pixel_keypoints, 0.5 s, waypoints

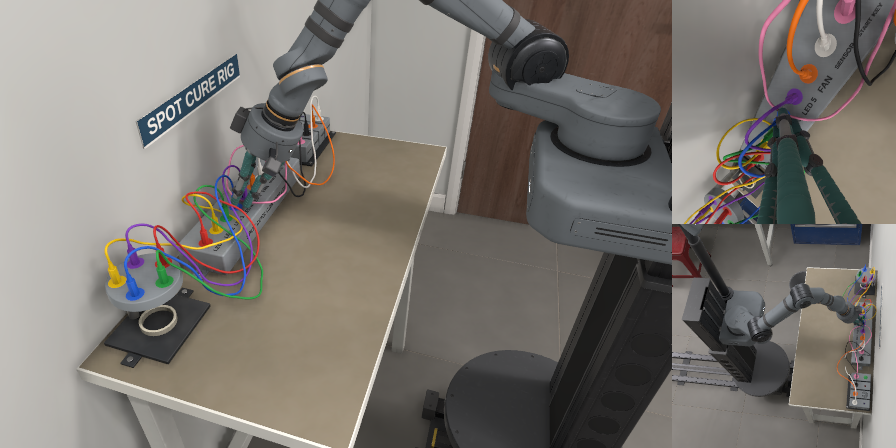R -191 -52 995, -45 67 59, 56 -30 77, 16. Base. Camera 632, -1 -80 -61

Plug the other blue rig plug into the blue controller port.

R425392499395464493413454505 B500500500
